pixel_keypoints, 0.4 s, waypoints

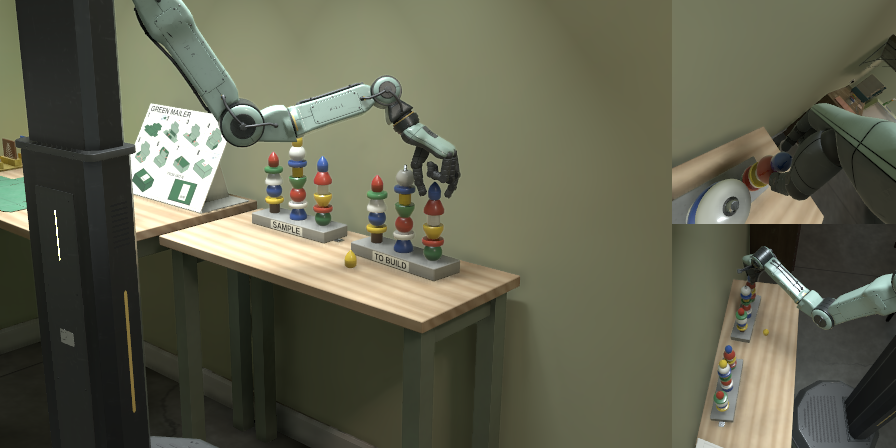R 237 -81 2136, 0 96 27, 96 8 -28, 25, tips 18 26 148, 19 86 150, 8 53 84, -13 50 74. Camera 738, 0 -96 -28

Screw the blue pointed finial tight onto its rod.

R599374500590448495605447505t501500500i500500500m500499505r500499504
